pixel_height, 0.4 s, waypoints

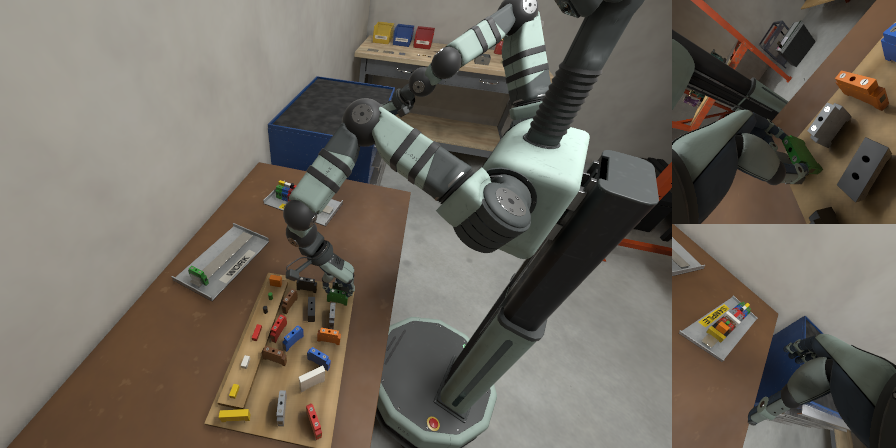R 152 440 888, 0 100 0, -82 0 58, 81, tips 13 -10 103, 18 89 104, 3 89 105, -11 90 102. L 40 663 469, 0 100 0, -98 0 21, 25, tips 13 -13 105, 12 -65 106, 5 -37 62, -8 -34 56. Base. Camera 718, 3 68 74, 100 -5 0

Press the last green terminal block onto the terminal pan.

R377134278 L338289062500500500484t501486497i502514497m500500497r500500497 B500500500
